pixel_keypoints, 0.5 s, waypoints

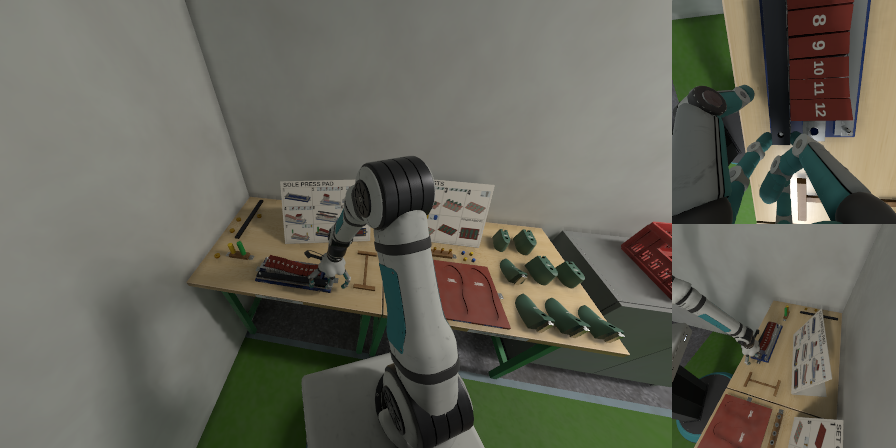R -34 227 896, -20 74 64, 90 -12 42, 81, tips 0 -66 146, -20 7 93, 9 12 150, -39 53 146, -21 -6 152. Base. Camera 1634, 0 -72 -69

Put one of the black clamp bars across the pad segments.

R496557506481588508501581503t500500500i500500500m499500498r500500500l501501498
